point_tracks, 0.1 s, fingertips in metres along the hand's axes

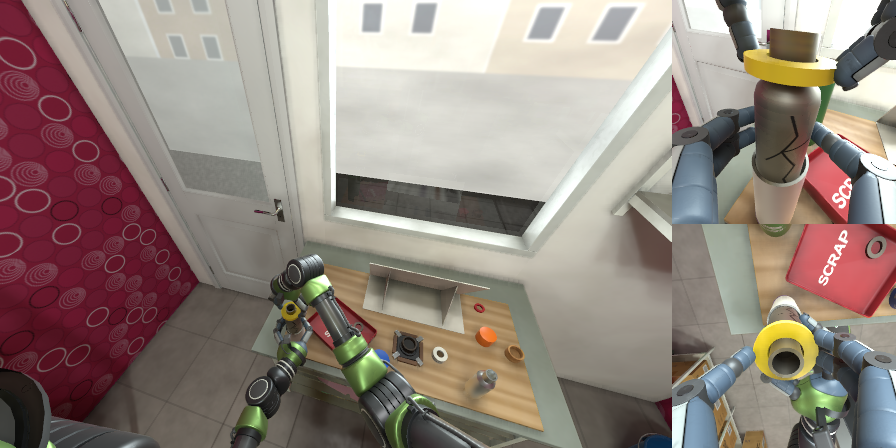R -147 275 782, 0 75 66, 97 17 -19, 56, tips 0 -36 145, 12 36 147, -12 37 147. L -146 332 823, -12 -52 85, 99 -8 9, 46, tips 0 32 145, 12 -31 146, -12 -32 146. Base. Camera 982, 0 -75 -66
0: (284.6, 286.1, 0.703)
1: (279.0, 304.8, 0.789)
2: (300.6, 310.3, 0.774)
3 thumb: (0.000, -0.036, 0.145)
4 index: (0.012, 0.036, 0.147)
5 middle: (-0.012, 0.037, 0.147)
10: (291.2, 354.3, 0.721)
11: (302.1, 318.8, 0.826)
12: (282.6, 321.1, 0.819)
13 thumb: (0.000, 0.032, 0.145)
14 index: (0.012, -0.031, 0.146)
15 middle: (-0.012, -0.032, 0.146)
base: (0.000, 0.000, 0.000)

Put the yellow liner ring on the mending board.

0: (283.9, 282.9, 0.692)
1: (280.4, 302.7, 0.777)
2: (298.0, 307.1, 0.765)
3 thumb: (0.000, -0.014, 0.139)
4 index: (0.012, 0.017, 0.143)
5 middle: (-0.012, 0.018, 0.143)
10: (291.2, 354.6, 0.721)
11: (299.9, 319.4, 0.825)
12: (284.8, 321.1, 0.820)
13 thumb: (0.000, 0.006, 0.136)
14 index: (0.012, -0.011, 0.141)
15 middle: (-0.012, -0.011, 0.141)
